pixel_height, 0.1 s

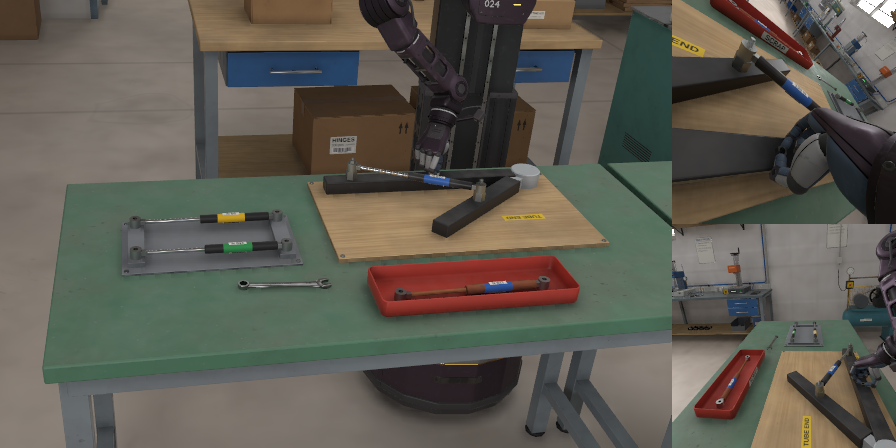R 275 816 1742, 0 100 0, -40 0 -92, 3, tips 15 27 90, 15 49 91, 5 37 57, -8 34 51, -18 33 46. Base. Camera 843, 3 48 88, 100 -6 0

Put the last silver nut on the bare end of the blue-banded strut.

R433175027500500500497t500508497i501492496m500500498r500500499l500500499 B500500500
